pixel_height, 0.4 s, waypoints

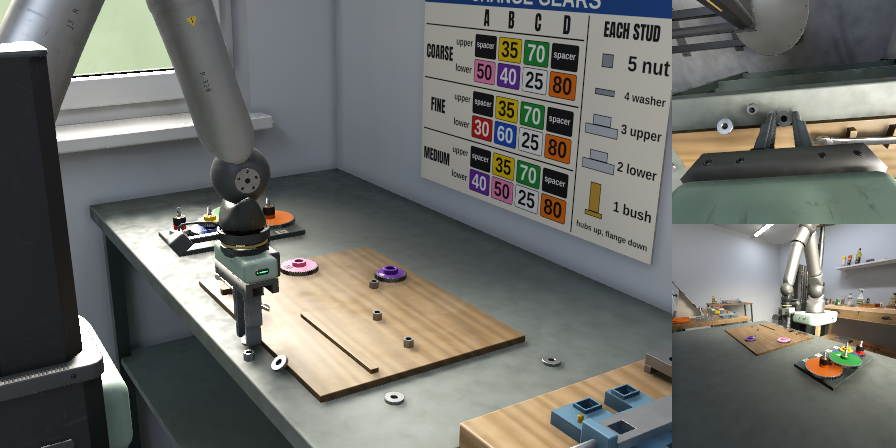R -126 488 1000, 0 100 -1, -49 1 87, 22. Base. Camera 506, 0 32 95, 100 1 0

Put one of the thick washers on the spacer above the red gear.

R247317039500500500478
